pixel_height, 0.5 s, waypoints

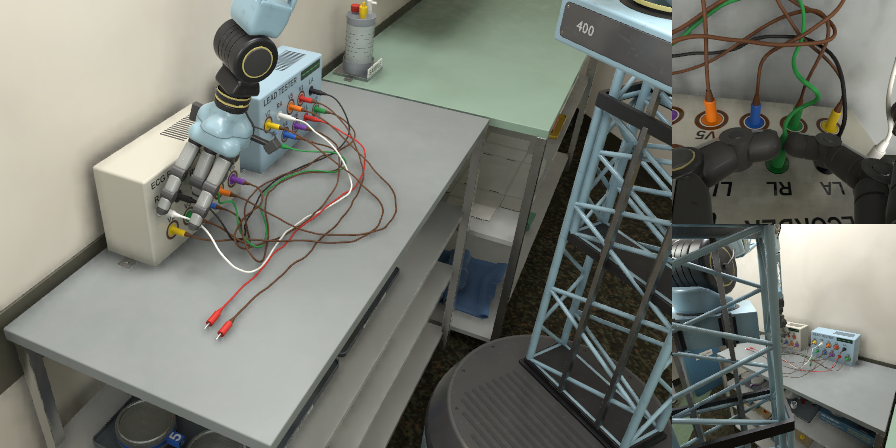R -208 686 1073, -28 96 -1, -31 -11 -94, 1, tips 0 -15 158, 30 103 173, 0 10 160, -30 105 171. Base. Camera 790, 2 57 82, 100 -4 0

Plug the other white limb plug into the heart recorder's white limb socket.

R205188106500500501499t500501497i500515490m500497495r500507495 B500500500
